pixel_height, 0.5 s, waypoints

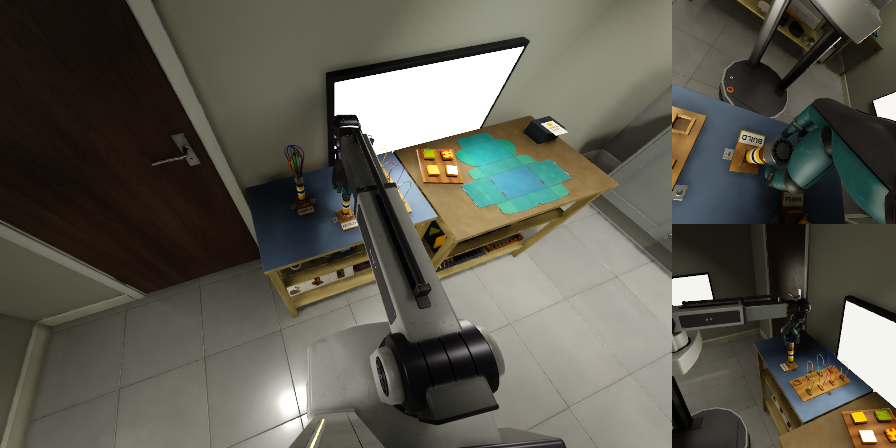R 42 712 617, -1 98 19, -2 19 -98, 26, tips 15 16 122, 15 79 123, 6 36 86, -8 31 78, -18 32 70. Base. Camera 892, 0 84 55, 100 0 0

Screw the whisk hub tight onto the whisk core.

R346189180500527500493t500503500i500490500m500500500r500500500l500500500 B500500500
